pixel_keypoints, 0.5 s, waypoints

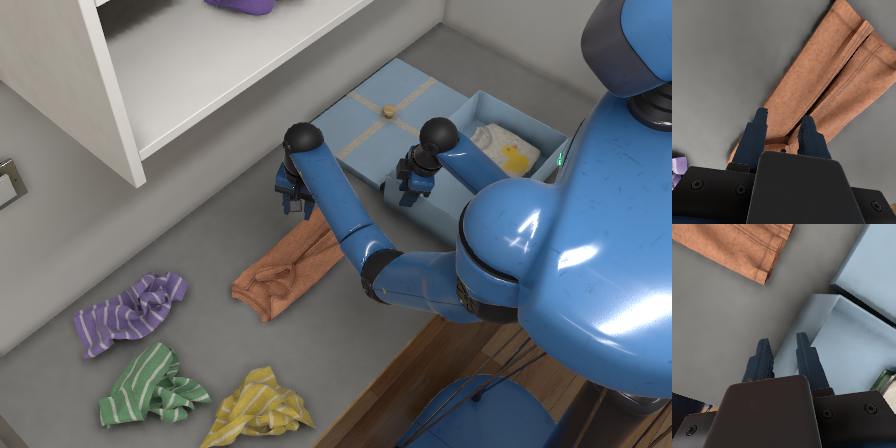R 155 -65 1591, -20 46 86, 3 -88 48, 28. L -82 -31 1575, -9 57 82, 96 28 -9, 36. Base. Camera 1333, 1 -61 -79

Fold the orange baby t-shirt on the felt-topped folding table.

R605421480582475482587448482 L490409523501459525478468514 B500500500
